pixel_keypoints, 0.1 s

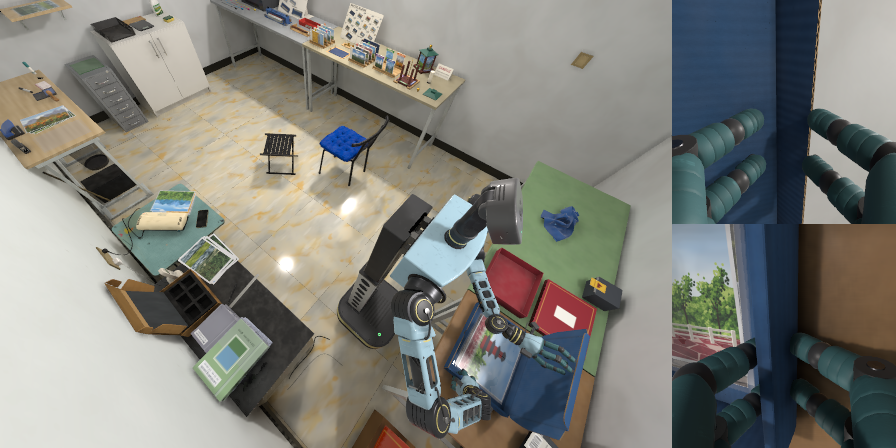R 534 667 1029, 20 23 95, -62 78 -6, 5, tips 18 -11 130, 19 11 130, -19 11 130, -19 -10 131. L 793 487 829, 74 43 -51, -15 -64 -75, 28, tips 19 23 131, 19 -21 130, -19 -21 130, -19 21 130. Base. Camera 1224, 4 -51 -86

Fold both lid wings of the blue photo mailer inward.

R632748500623728500622732500t500511496i500483492m500484492r500520489 L681662496725695498714699509t500501500i500496501m500497500r500503501 B500500500
